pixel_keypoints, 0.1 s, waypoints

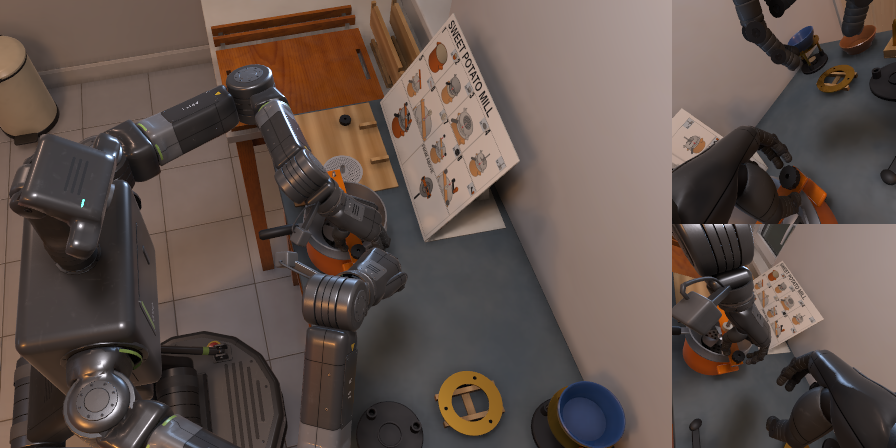R 56 107 1010, 5 46 89, 58 -74 35, 41, tips 15 19 124, 24 75 125, 7 75 125, -10 40 66, -22 39 59. L 44 49 1168, 1 51 86, -98 -16 11, 38, tips 15 -20 124, 24 -73 125, 7 -72 125, -10 -42 57, -22 -40 52. Base. Camera 1182, 1 -51 -86

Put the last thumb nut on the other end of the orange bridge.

R533551500523613501541575499t500500500i500500500m500500500r500500499l501500500 L523485495506530496538538495t500501500i500499500m500498500r500501504l501501506 B500500500
